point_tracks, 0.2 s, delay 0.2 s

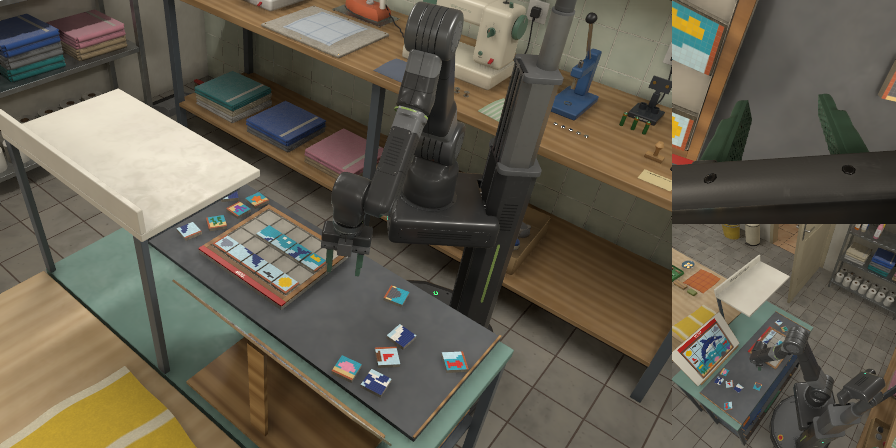R 18 104 1458, -7 77 64, 99 14 -7, 56. Base. Camera 1081, 6 -77 -63
0: (346.8, 228.4, 1.382)
1: (326.9, 264.7, 1.461)
2: (358.7, 269.4, 1.456)
base: (0.000, 0.000, 0.000)

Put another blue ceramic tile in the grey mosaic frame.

0: (387.8, 254.3, 1.326)
1: (367.8, 285.7, 1.418)
2: (396.0, 301.0, 1.387)
